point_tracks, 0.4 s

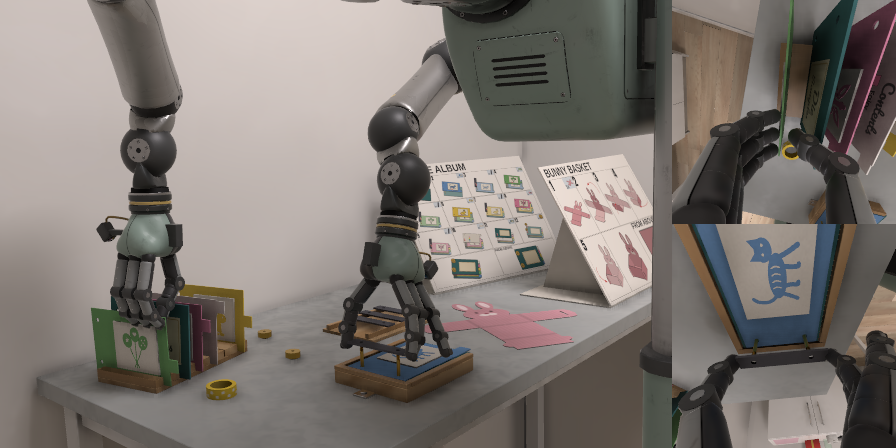R 62 164 1027, -15 98 -14, 74 2 -67, 97, tips 0 -60 146, 23 93 137, 0 55 148, -23 70 147. L -261 129 1056, 1 100 9, 51 -8 86, 9, tips 0 14 145, 23 -13 147, 0 -13 147, -23 -13 147. Base. Camera 376, -4 -99 -14
0: (391.7, 256.2, 1.044)
1: (347.8, 335.8, 1.066)
2: (413.8, 346.6, 0.988)
3: (0.000, -0.060, 0.146)
4: (0.023, 0.093, 0.137)
5: (0.000, 0.055, 0.148)
6: (-0.023, 0.070, 0.147)
10: (150.2, 229.8, 1.045)
11: (160.1, 311.2, 1.068)
12: (145.4, 315.1, 1.043)
13: (0.000, 0.014, 0.145)
14: (0.023, -0.013, 0.147)
15: (0.000, -0.013, 0.147)
16: (-0.023, -0.013, 0.147)
base: (0.000, 0.000, 0.000)

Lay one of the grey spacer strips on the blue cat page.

0: (392.1, 257.3, 1.045)
1: (352.1, 337.4, 1.063)
2: (409.8, 346.9, 0.995)
3: (0.000, -0.054, 0.147)
4: (0.023, 0.092, 0.137)
5: (0.000, 0.045, 0.149)
10: (150.0, 229.9, 1.045)
11: (159.9, 311.3, 1.068)
12: (145.2, 315.2, 1.043)
13: (0.000, 0.015, 0.145)
14: (0.023, -0.012, 0.147)
15: (0.000, -0.012, 0.147)
16: (-0.023, -0.012, 0.147)
